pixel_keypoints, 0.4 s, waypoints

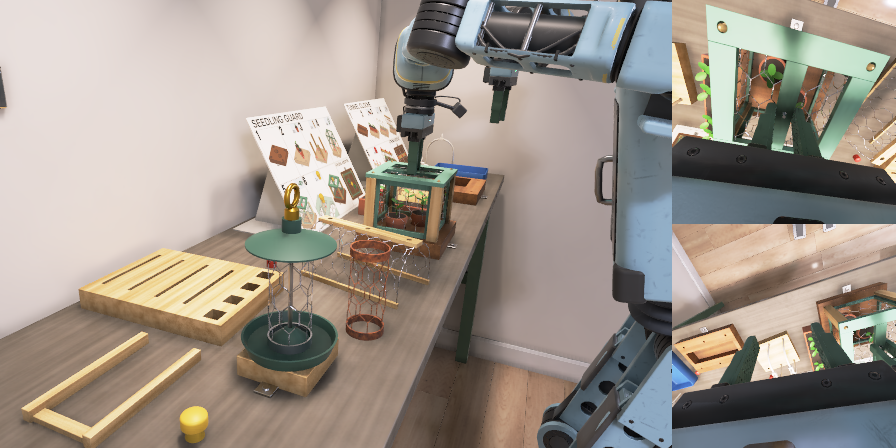R 391 -259 1150, -5 94 32, -46 27 -84, 66. L 176 -127 1076, -4 95 32, -39 28 -88, 21. Base. Camera 1225, 4 -95 -32

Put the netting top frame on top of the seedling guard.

R668261500 L582334500573418492580411507 B500500500
